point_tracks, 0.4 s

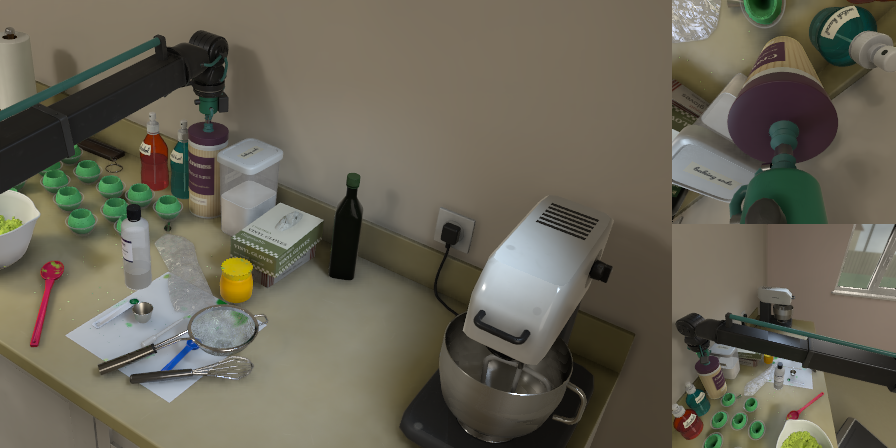R -282 -199 1663, -9 84 54, -41 -52 75, 0. Camera 948, 9 -84 -54
0: (207.3, 81.6, 1.599)
1: (208.7, 134.6, 1.656)
2: (206.1, 130.7, 1.671)

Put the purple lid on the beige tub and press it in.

0: (207.5, 80.0, 1.598)
1: (208.9, 133.2, 1.655)
2: (206.4, 129.3, 1.670)
